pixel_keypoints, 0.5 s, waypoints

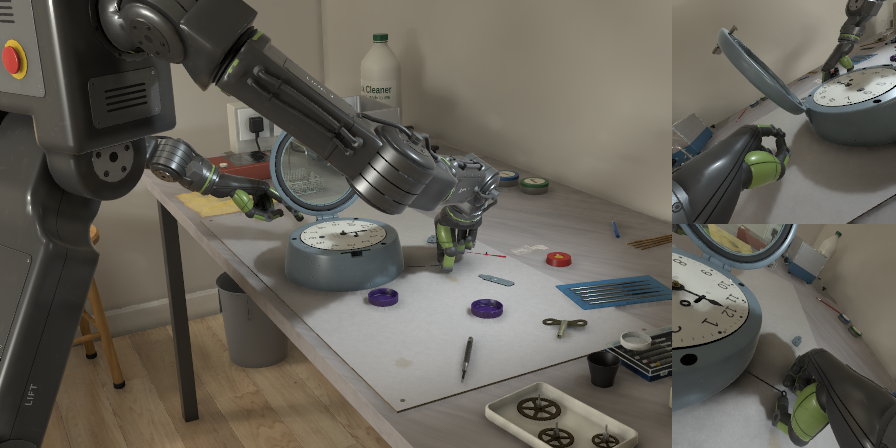R 186 76 1457, -5 93 36, 1 -36 93, 4, tips 17 33 106, 18 61 108, 6 43 74, -10 40 66, -22 39 59. L -128 13 1583, 40 89 22, -87 44 -23, 0, tips 33 -78 94, 29 -110 122, 5 -40 64, -10 -38 59, -22 -37 54. Base. Camera 554, -4 -94 -33

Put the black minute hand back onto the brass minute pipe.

R612469501605569502605563499t500504501i500496500m500500500r500500500l500500500 L405423500i500501500m500501501r500500500l501500501 B500500500
